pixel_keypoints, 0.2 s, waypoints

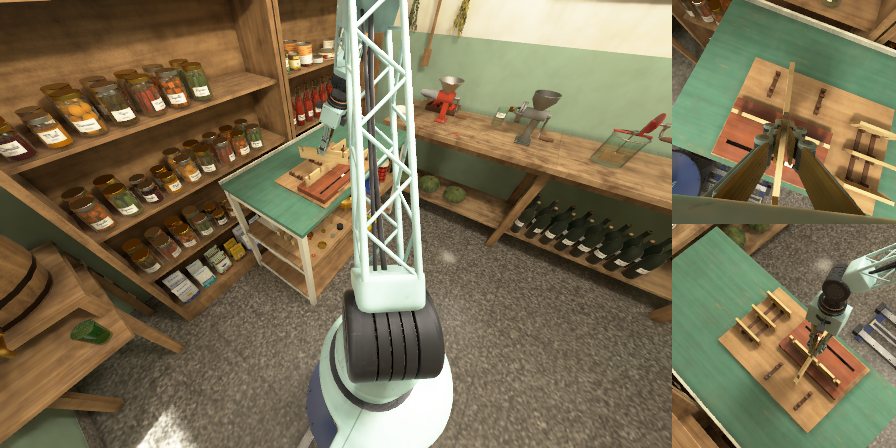R -63 -370 1116, -29 54 79, 40 -69 61, 9. Camera 768, 0 -67 -74

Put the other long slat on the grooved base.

R496357505488390501489388493
